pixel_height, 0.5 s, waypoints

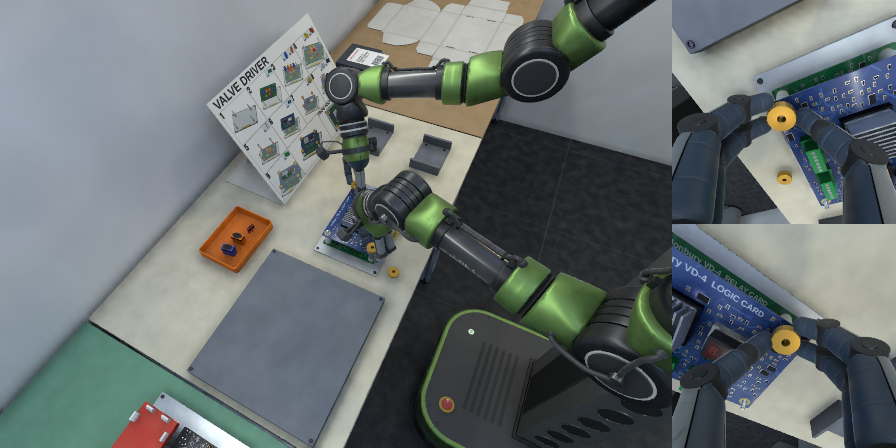R 15 717 632, 0 100 0, -22 0 98, 17, tips 0 -18 146, 12 17 147, -12 17 147. L 43 717 455, 0 100 0, -57 0 82, 18, tips 0 18 146, 12 -17 147, -12 -17 147. Base. Camera 766, -4 81 58, 100 5 0

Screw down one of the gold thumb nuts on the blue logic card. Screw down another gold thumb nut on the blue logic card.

R355183049500598500483t500519491i500488495m500485494 L371246048500607501482t500481491i500513495m500514495 B500500500
